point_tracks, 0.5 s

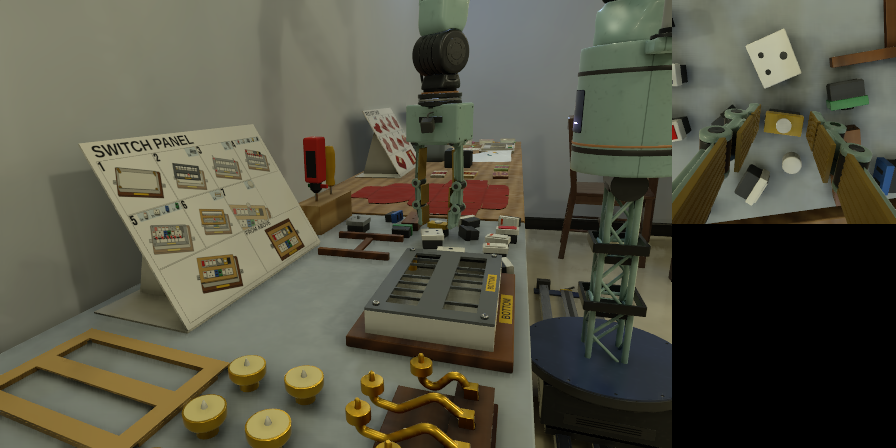R 228 -20 992, 5 96 27, -78 -13 62, 57. Base. Camera 304, -5 -96 -26
0: (437.9, 160.3, 0.960)
1: (453.4, 216.1, 0.969)
2: (421.6, 212.0, 1.016)
base: (0.000, 0.000, 0.000)

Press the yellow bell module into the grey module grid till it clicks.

0: (438.2, 160.7, 0.960)
1: (448.8, 216.0, 0.975)
2: (426.1, 213.0, 1.009)
